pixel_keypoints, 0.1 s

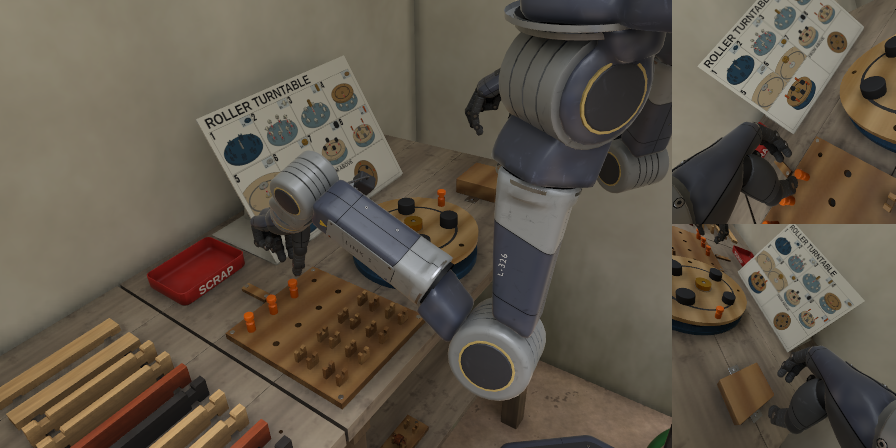R 330 -203 1168, 9 84 53, -98 -2 19, 42, tips 15 18 124, 24 75 125, 6 75 125, -10 40 66, -22 39 60. L -72 59 912, 1 82 57, 43 51 -75, 28, tips 15 -26 124, 24 -68 125, 6 -69 125, -10 -41 66, -22 -39 59. Base. Camera 1413, -9 -84 -53

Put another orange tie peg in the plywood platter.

R659270500673354500639355501t499500500i500499500m500500500r500500500l500500500 L450475509460577510450555506t500500500i500500500m500500500r500500500l500500500 B500500500
